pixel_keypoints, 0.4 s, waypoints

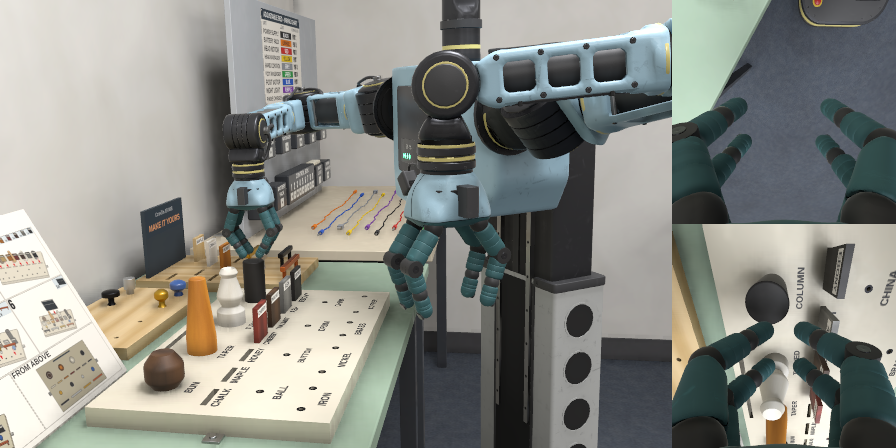R -154 47 1330, 5 98 18, 98 -1 -20, 16, tips 19 -16 131, 19 16 131, -19 16 131, -19 -16 131. L 119 76 753, 4 98 20, 92 -11 38, 60, tips 18 38 131, 19 -38 131, -19 -38 131, -19 38 131. Base. Camera 1238, -4 -98 -19

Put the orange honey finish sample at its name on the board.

R398433613393517612412517612t500500500i500500500m500500500r500500500 L609439500641596500577613500t500500500i500499500m500500500r500500500
